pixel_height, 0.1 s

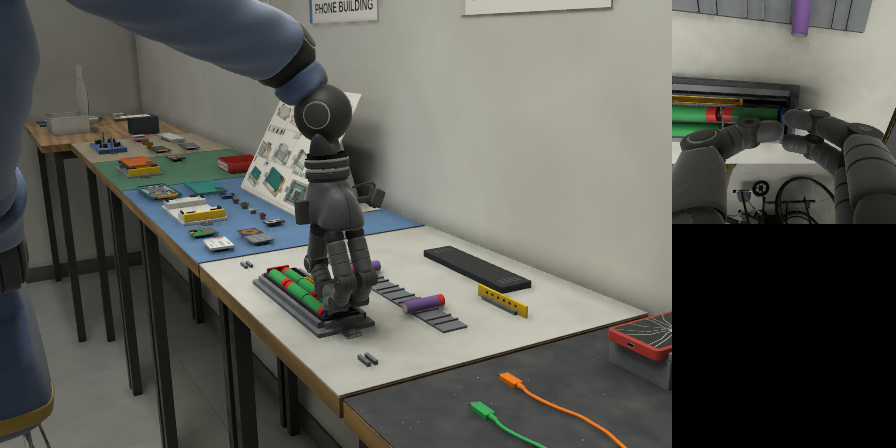R -9 368 955, 4 100 -7, 45 -8 -89, 0, tips 0 -13 158, 15 9 160, -15 8 160. Base. Camera 402, -1 25 97, 100 3 0

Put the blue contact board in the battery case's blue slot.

R337307030500500500501t500504498i500498499m500497498 B500500500
